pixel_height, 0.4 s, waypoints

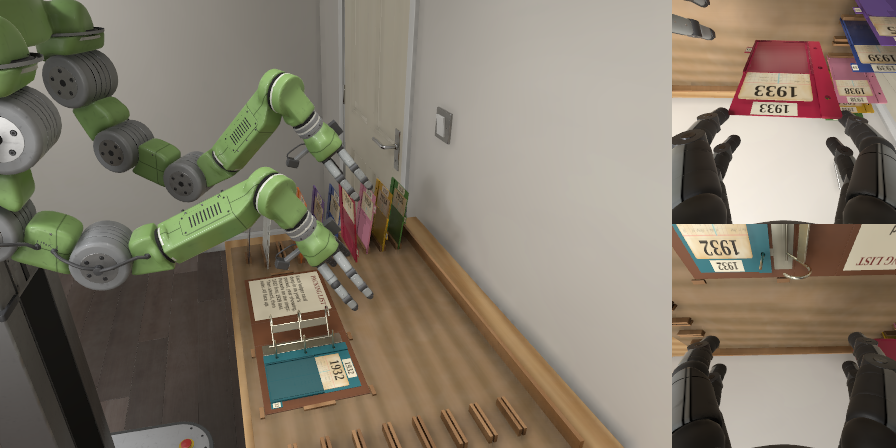R 20 552 825, 56 81 15, -25 0 97, 126, tips 18 -79 144, 18 79 144, -18 78 144, -18 -79 144. L 32 415 1020, 57 80 16, -25 -2 97, 121, tips 18 68 147, 18 -69 146, -18 -62 149, -18 61 149. Base. Camera 719, -1 46 89, 100 1 0

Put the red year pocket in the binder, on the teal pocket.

R354254184509500466500t500500500i500500500m500500500r500500500 L373171316500500499485t500496501i500509502m500500500r500500500 B500500500
